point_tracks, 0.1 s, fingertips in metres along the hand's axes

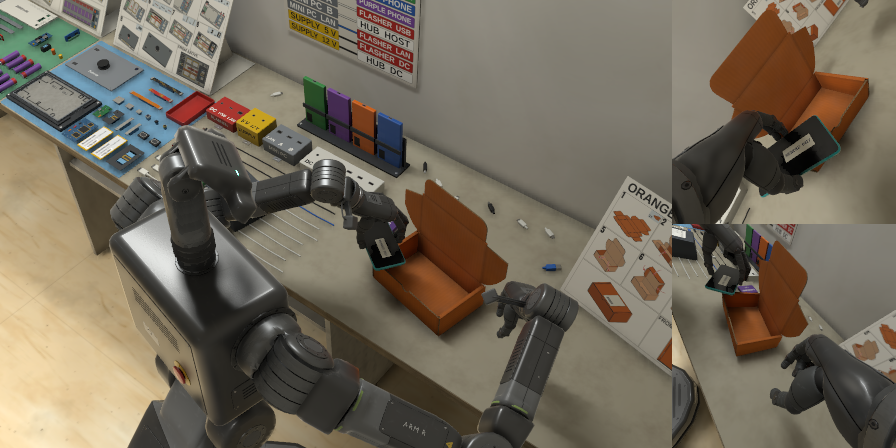R 325 193 1673, -21 65 73, 11 -73 68, 22, tips 15 21 124, 15 72 125, 6 44 74, -10 40 66, -21 39 60. L 99 34 1868, 5 68 73, -97 21 -13, 66, tips 16 -5 124, 24 -86 126, 6 -86 126, -10 -43 56, -22 -42 51. Base. Camera 2299, -3 -68 -73
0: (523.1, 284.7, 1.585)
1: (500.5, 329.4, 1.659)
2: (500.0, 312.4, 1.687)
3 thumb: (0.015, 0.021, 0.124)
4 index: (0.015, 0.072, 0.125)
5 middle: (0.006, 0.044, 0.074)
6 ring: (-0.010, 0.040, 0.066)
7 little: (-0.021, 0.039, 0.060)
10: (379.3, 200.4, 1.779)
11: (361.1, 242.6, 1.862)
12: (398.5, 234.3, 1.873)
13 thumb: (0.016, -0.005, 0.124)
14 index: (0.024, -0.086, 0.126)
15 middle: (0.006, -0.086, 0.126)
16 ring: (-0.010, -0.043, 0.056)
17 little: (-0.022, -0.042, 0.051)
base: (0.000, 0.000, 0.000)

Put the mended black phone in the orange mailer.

0: (523.2, 284.8, 1.585)
1: (500.5, 329.5, 1.659)
2: (500.0, 312.5, 1.687)
5 middle: (0.006, 0.044, 0.075)
6 ring: (-0.010, 0.040, 0.065)
7 little: (-0.021, 0.039, 0.059)
10: (395.8, 205.3, 1.767)
11: (380.9, 248.5, 1.847)
12: (410.1, 237.6, 1.864)
13 thumb: (0.017, -0.030, 0.122)
14 index: (0.023, -0.077, 0.126)
15 middle: (0.006, -0.073, 0.123)
17 little: (-0.021, -0.041, 0.052)
